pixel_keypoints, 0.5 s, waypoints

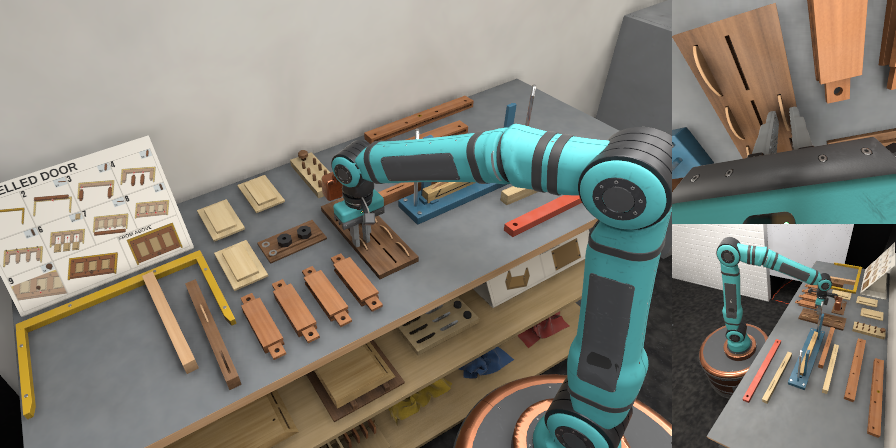R 62 37 1292, 9 75 66, -88 37 -30, 18. Base. Camera 915, -8 -75 -66

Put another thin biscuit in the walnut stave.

R521463499528517497520522501 B500500500
